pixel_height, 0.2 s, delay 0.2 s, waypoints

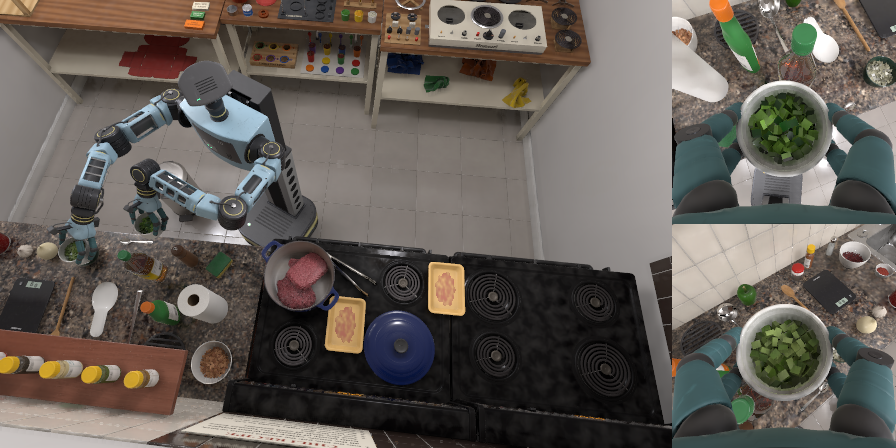R -863 1138 357, -47 71 -53, -75 0 66, 78, tips 19 -47 131, 19 48 131, -19 46 131, -19 -45 131. L -675 1199 471, -26 82 -51, -89 0 45, 76, tips 19 47 131, 19 -45 131, -19 -45 131, -19 45 131. Base. Camera 1490, -1 93 37, 100 1 0

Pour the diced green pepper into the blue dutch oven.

R077249354500500500486t500531495i501454491m501455489r501544489 L150224292500501501485t499471496i500544490m500545489r500455489 B467597603
